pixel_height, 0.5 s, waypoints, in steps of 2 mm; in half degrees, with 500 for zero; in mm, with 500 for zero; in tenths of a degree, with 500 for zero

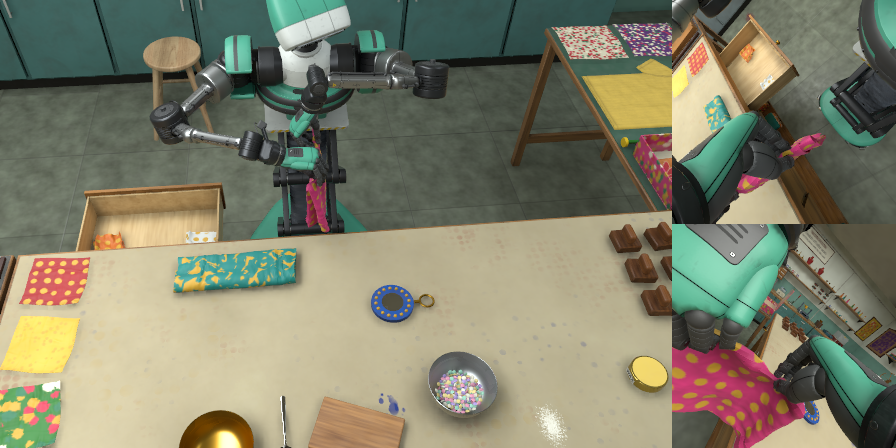R -29 1195 1236, 42 91 4, 91 -42 8, 0, tips 16 37 125, 22 52 126, 4 50 125, -12 47 122, -28 49 110. L -47 1194 1377, 43 90 4, 90 -43 6, 0, tips 14 -36 125, 21 -50 125, 4 -50 126, -12 -47 122, -27 -49 109. Base. Camera 2270, 1 75 66, 100 -1 0

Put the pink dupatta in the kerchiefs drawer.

R318175537500500500500t500511496i499492497m500497498r500501500l500500500 L313141538t502487496i499506498m500502499r500500500l500500500 B472417499
